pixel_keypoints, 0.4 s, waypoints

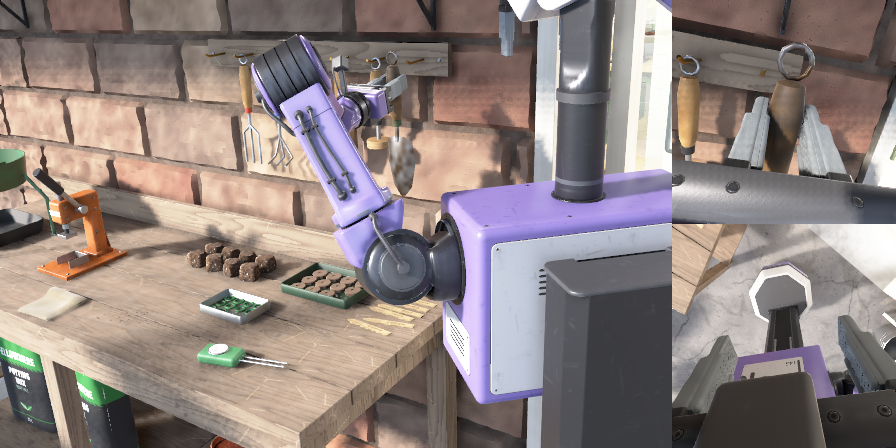R 345 -306 1276, 7 94 34, 99 -11 11, 94. L 114 -281 1473, 60 -48 64, 78 17 -61, 29. Camera 770, -7 -94 -34

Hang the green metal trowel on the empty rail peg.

R700133500 L530323545567294550559293538
